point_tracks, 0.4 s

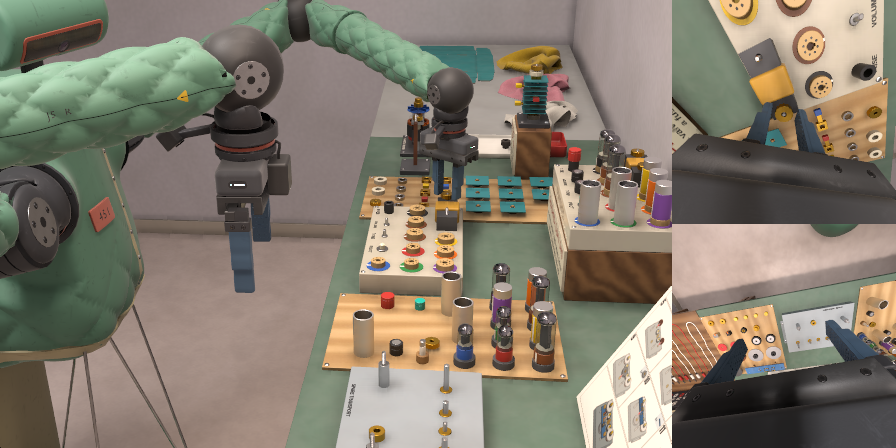R -91 34 987, 3 90 42, 7 -43 90, 110. L 224 -67 1803, 3 90 43, -73 -27 62, 33. Base. Camera 793, -3 -91 -42
0: (245.0, 151.3, 0.936)
1: (242.7, 282.2, 0.928)
2: (261.3, 228.2, 1.045)
10: (448.1, 133.3, 1.752)
11: (435.9, 186.5, 1.819)
12: (457.3, 193.1, 1.786)
base: (0.000, 0.000, 0.000)

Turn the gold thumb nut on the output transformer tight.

0: (245.0, 151.4, 0.936)
1: (242.7, 282.4, 0.928)
2: (261.3, 228.2, 1.045)
10: (448.4, 133.4, 1.752)
11: (433.8, 190.8, 1.800)
12: (459.6, 188.9, 1.806)
